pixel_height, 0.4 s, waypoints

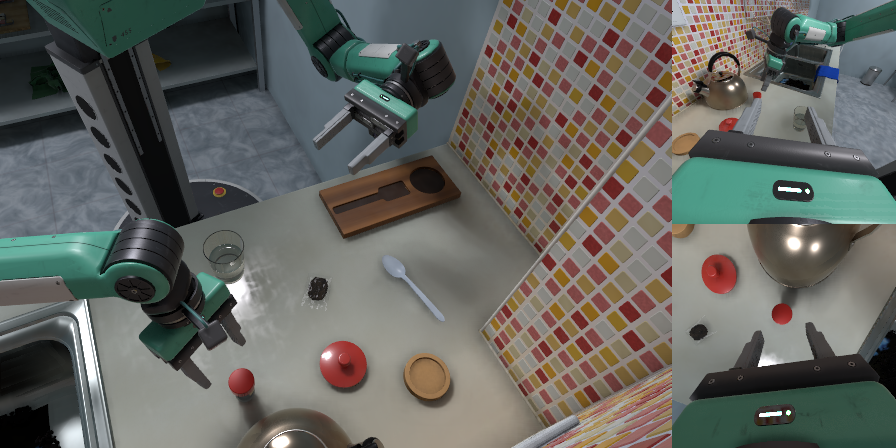R -121 642 223, 28 94 -18, -55 0 -84, 62. L 36 497 490, -68 25 -69, -69 7 72, 65. Base. Camera 755, 5 81 58, 100 -7 0

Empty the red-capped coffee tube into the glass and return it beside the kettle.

R218357113500500500500 L337152258 B501498512
